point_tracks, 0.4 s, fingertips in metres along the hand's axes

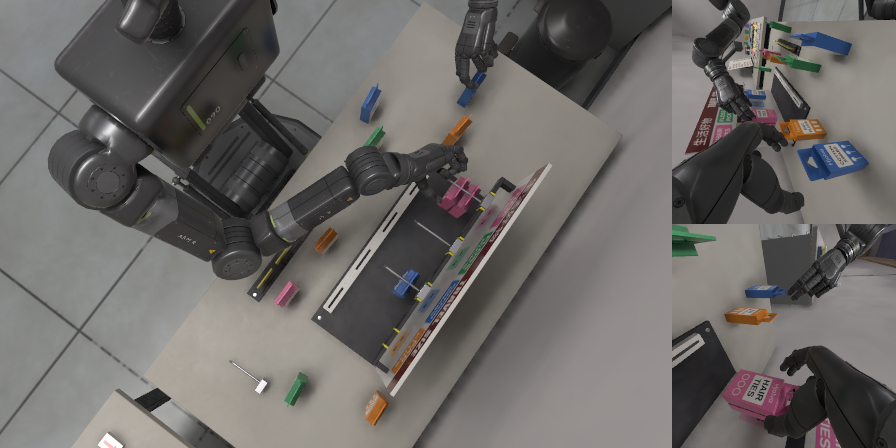R 233 -88 1132, 63 51 59, 57 -82 10, 67, tips 15 5 124, 24 88 125, 7 88 125, -10 40 62, -22 40 56. L 322 -342 1197, 52 48 71, 59 -80 11, 70, tips 15 -4 124, 24 -89 125, 7 -89 125, -10 -40 66, -21 -39 59. Base. Camera 1302, 0 -13 -99
0: (416.0, 146.7, 1.062)
1: (435.7, 197.9, 1.128)
2: (458.8, 163.8, 1.137)
3 thumb: (0.015, 0.005, 0.124)
4 index: (0.024, 0.088, 0.125)
5 middle: (0.007, 0.088, 0.125)
6 ring: (-0.010, 0.040, 0.062)
7 little: (-0.022, 0.040, 0.056)
10: (462.3, 27.1, 1.112)
11: (492.8, 51.6, 1.202)
12: (469.9, 83.0, 1.192)
13 thumb: (0.015, -0.004, 0.124)
14 index: (0.024, -0.089, 0.125)
15 middle: (0.007, -0.089, 0.125)
16 ring: (-0.010, -0.040, 0.066)
17 little: (-0.021, -0.039, 0.059)
base: (0.000, 0.000, 0.000)

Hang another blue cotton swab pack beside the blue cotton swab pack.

0: (378.5, 157.9, 1.040)
1: (399.6, 209.6, 1.108)
2: (424.0, 173.7, 1.117)
3 thumb: (0.015, 0.004, 0.124)
4 index: (0.023, 0.089, 0.125)
5 middle: (0.007, 0.090, 0.125)
6 ring: (-0.010, 0.040, 0.065)
7 little: (-0.022, 0.040, 0.057)
10: (461.8, 26.9, 1.112)
11: (492.4, 51.3, 1.202)
12: (469.4, 82.8, 1.192)
